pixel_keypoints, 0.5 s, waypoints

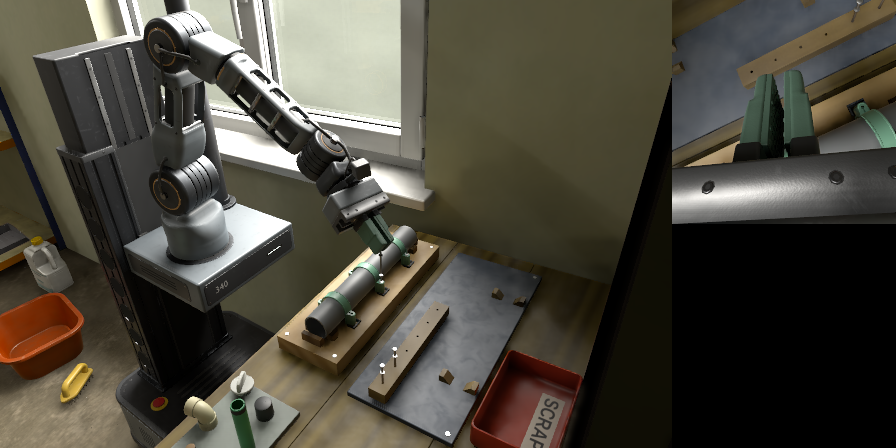R 75 30 838, 53 80 -28, -80 36 -49, 6. Base. Camera 612, -7 -85 -51

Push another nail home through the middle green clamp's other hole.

R491420565534491572527497574 B500500500
